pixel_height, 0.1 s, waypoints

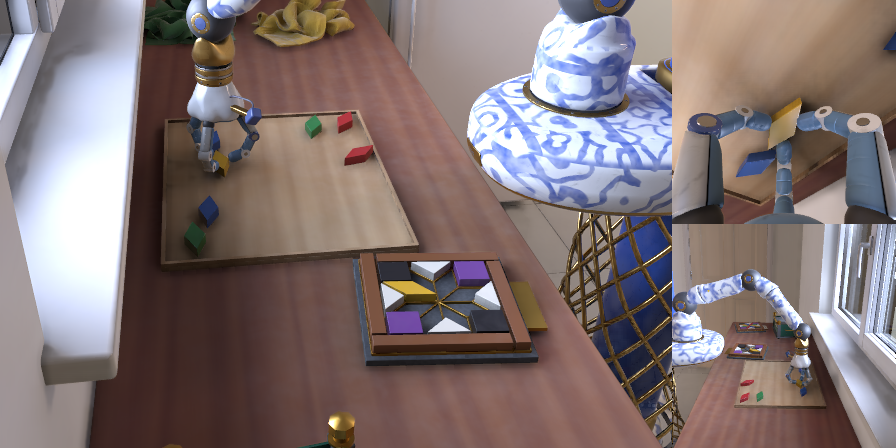R -182 649 1192, -1 100 -1, -95 -1 -32, 32, tips 0 -24 132, 21 12 133, -21 12 133. Base. Camera 667, 1 54 84, 100 -3 0

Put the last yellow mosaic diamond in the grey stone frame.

R218158024500501500484t500503499i496497498m504498498 B500500500
